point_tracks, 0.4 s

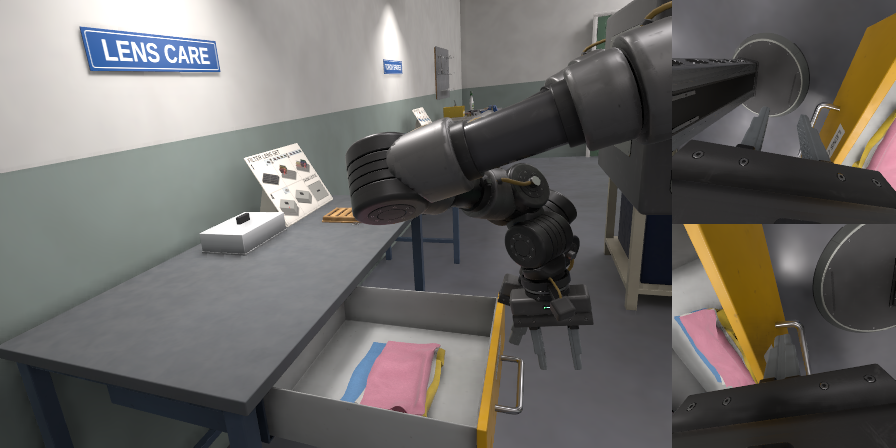R 363 229 891, -15 91 38, 91 28 -31, 0. L 361 220 712, 26 94 20, -88 14 45, 39. Base. Camera 1288, -10 -96 -28
0: (533.8, 285.2, 0.846)
1: (509.4, 334.3, 0.895)
2: (519.6, 337.9, 0.888)
10: (546.5, 291.4, 0.688)
11: (538.7, 359.3, 0.725)
12: (578.9, 359.1, 0.699)
base: (0.000, 0.000, 0.000)

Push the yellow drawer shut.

0: (532.8, 286.4, 0.847)
1: (507.7, 335.3, 0.895)
2: (517.9, 339.0, 0.889)
